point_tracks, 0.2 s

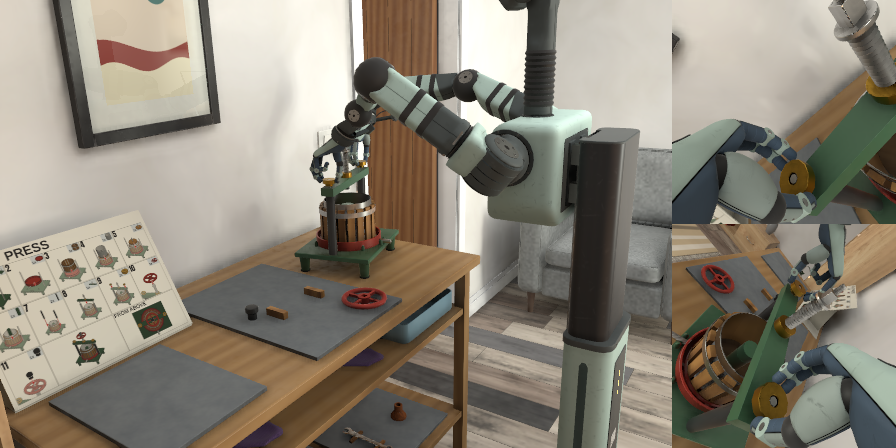R 72 -191 1831, 6 95 30, -63 27 -73, 35, tips 13 15 105, 19 62 105, 5 63 105, -8 33 56. L -19 -122 1627, 5 95 30, 91 9 -41, 33, tips 12 -16 105, 20 -62 106, 5 -62 105, -8 -34 55. Base. Camera 643, -5 -95 -30
0: (357.1, 119.6, 1.795)
1: (364.5, 157.9, 1.851)
2: (353.4, 161.4, 1.811)
3: (0.013, 0.015, 0.105)
4: (0.019, 0.062, 0.105)
5: (0.005, 0.063, 0.105)
6: (-0.008, 0.033, 0.056)
10: (325.5, 132.7, 1.591)
11: (336.8, 178.0, 1.616)
12: (318.8, 176.9, 1.638)
13: (0.012, -0.016, 0.105)
14: (0.020, -0.062, 0.106)
15: (0.005, -0.062, 0.105)
16: (-0.008, -0.034, 0.055)
base: (0.000, 0.000, 0.000)

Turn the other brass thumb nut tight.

0: (357.2, 119.6, 1.794)
1: (364.6, 158.0, 1.848)
2: (353.6, 161.4, 1.810)
3: (0.012, 0.015, 0.105)
4: (0.019, 0.060, 0.105)
5: (0.005, 0.061, 0.105)
10: (325.4, 133.1, 1.590)
11: (333.6, 178.2, 1.619)
12: (321.8, 177.4, 1.633)
13: (0.013, -0.025, 0.104)
14: (0.019, -0.057, 0.105)
15: (0.005, -0.058, 0.104)
16: (-0.008, -0.034, 0.054)
